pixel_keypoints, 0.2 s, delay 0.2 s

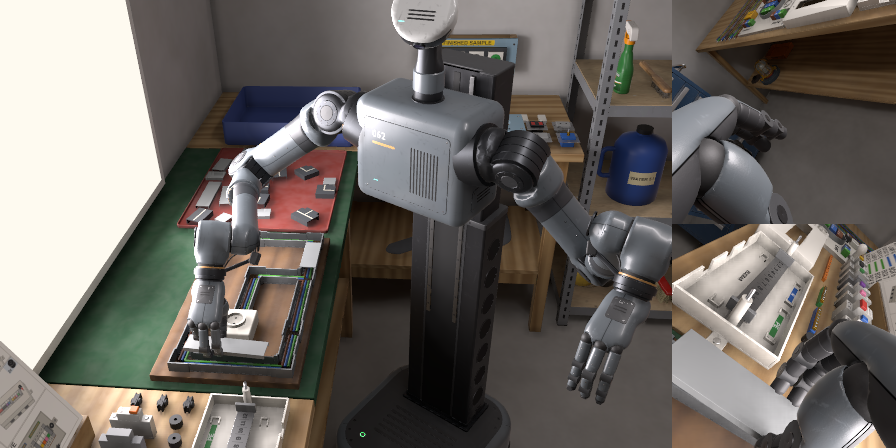R -246 250 1404, 4 84 53, -14 53 -83, 35, tips 17 16 123, 25 68 125, 6 67 124, -14 43 57. L 428 235 1115, 4 84 54, 65 -43 63, 96, tips 17 13 122, 29 -106 123, 6 -107 125, -18 -107 121. Base. Camera 1839, -4 -84 -54

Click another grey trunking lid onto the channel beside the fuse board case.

R375620498387677495382696504t503535490i499483495m500484494r500500500 L768626500 B500500500
